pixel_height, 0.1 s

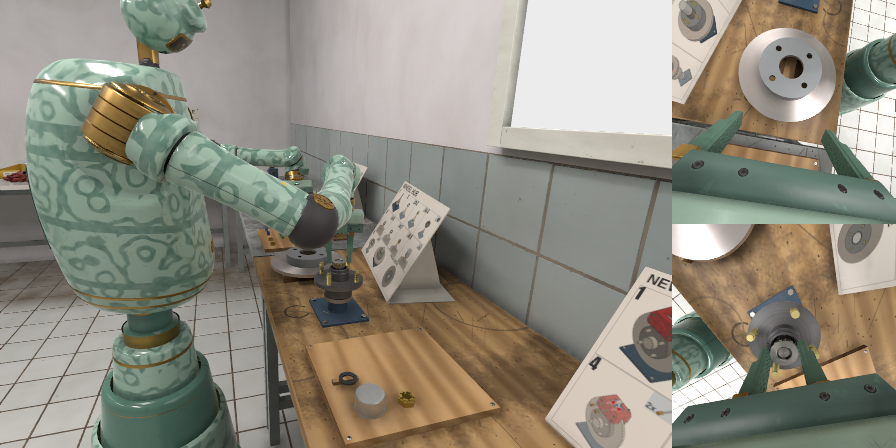R 14 345 911, 0 100 1, 100 0 2, 38. L -123 342 1315, 14 88 -46, -96 1 -28, 110. Base. Camera 479, 1 27 96, 100 -2 0

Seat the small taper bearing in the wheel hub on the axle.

R338260124500500500487 L298214136
